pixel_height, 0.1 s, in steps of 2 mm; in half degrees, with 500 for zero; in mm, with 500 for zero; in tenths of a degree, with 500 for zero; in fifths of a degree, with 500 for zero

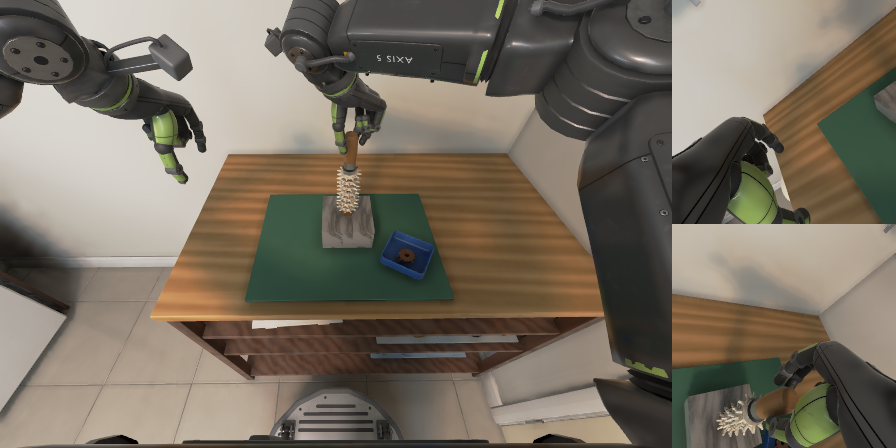R 32 268 455, 0 100 0, 67 0 74, 33, tips 14 22 124, 24 70 125, 6 71 125, -10 39 60, -22 39 54. L -239 241 353, -1 100 -1, 0 -1 -100, 47, tips 15 -4 123, 15 -89 124, 6 -44 74, -10 -41 66, -22 -39 60. Base. Head 0 49. Camera 1349, 0 75 66, 100 0 0

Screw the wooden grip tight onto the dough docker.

R351141540500445500501t501499500i500501500m500501500r499501504l501500503 L191159554500500500499t500500500i500500500m500500500r500500500l500500500 B500500500 E500500
